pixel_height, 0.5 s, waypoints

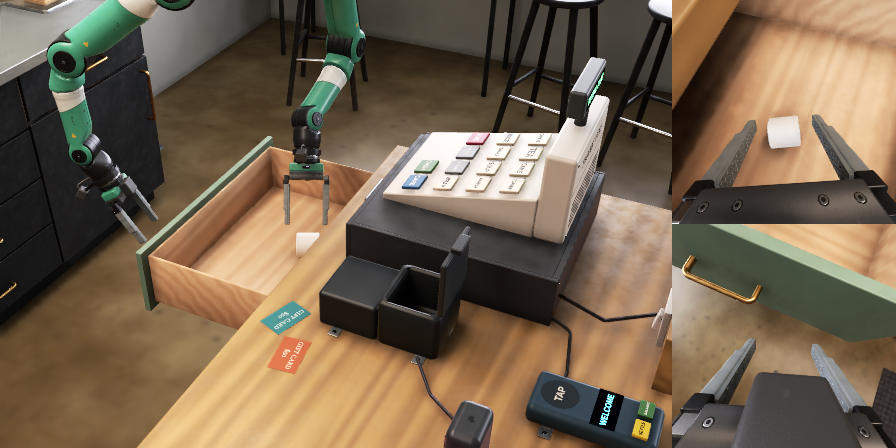R -467 1179 1639, 48 87 -6, -13 0 -99, 80. L -79 1164 1646, -2 82 -57, -100 0 3, 80. Base. Camera 1270, 0 58 81, 100 1 0

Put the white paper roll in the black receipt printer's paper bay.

R146226091500500500500 L308225079500500500500 B500501499
